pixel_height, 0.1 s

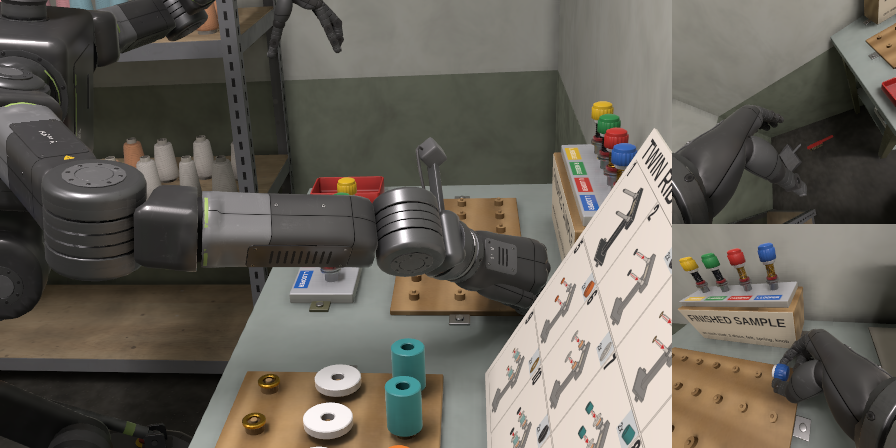R 174 476 924, 12 71 70, 99 0 -17, 12, tips 15 28 124, 16 65 125, 6 43 69, -10 40 61, -21 39 55. L -79 312 1562, 0 100 0, -99 0 -12, 96, tips 15 12 123, 21 -106 124, 4 -106 125, -13 -107 122, -28 -104 102. Base. Camera 508, -3 39 92, 100 7 0

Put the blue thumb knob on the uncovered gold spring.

R510276036477499504488t501510498i501490497m500500498r500500498l500500498 L303048196500500500500 B500500500
